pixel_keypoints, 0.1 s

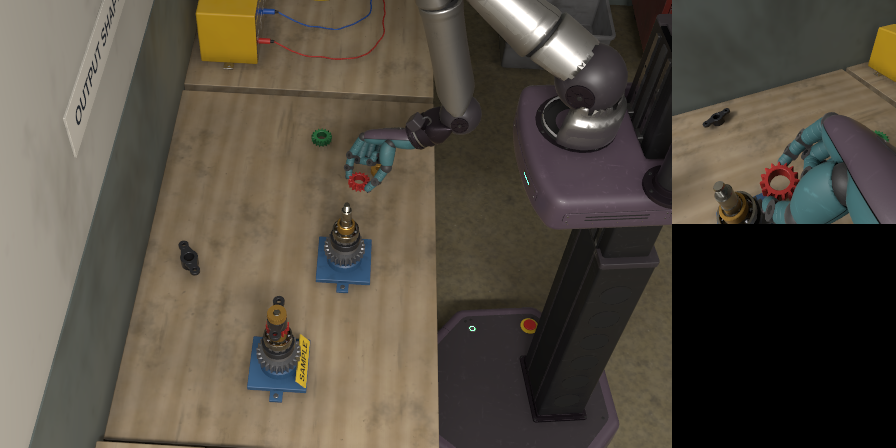R 45 -88 1786, -44 84 30, -74 -54 40, 21, tips 15 21 124, 16 69 125, 7 45 63, -11 42 56, -22 41 51. Base. Camera 1536, 2 -62 -78

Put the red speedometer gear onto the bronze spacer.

R547358472521445473511434470t502521495i502480494r500500500l500500500 B500500500
